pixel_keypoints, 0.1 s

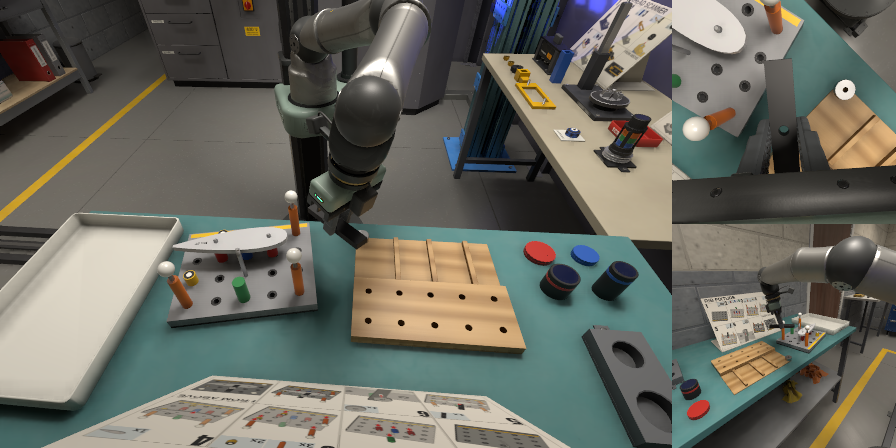R 2 -3 561, -16 56 81, 73 -49 48, 23. Base. Camera 538, -1 -71 -70

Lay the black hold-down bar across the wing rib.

R468411451461489476471483453 B500500500
